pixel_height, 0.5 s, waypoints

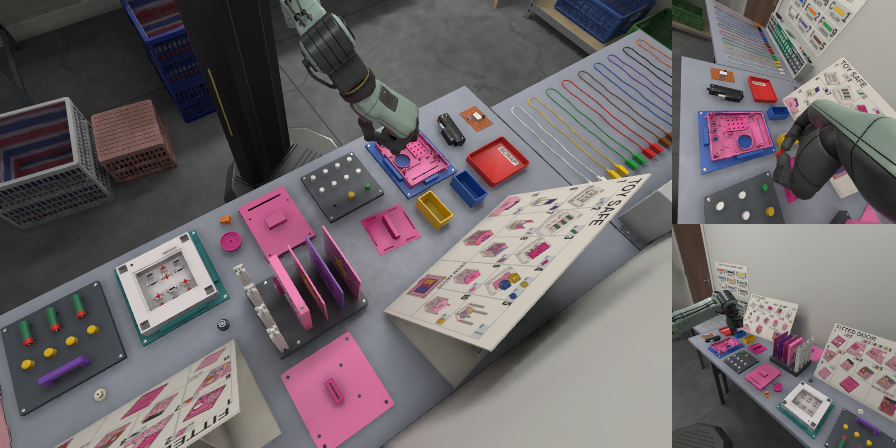R 115 629 504, -1 100 1, 97 1 -24, 0, tips 22 42 129, 25 66 131, 8 54 76, -13 51 67. Base. Camera 770, 1 89 45, 100 -1 0

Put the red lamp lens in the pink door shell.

R386144141500500500500t501507497i501494497m500500500r500499501 B393492586
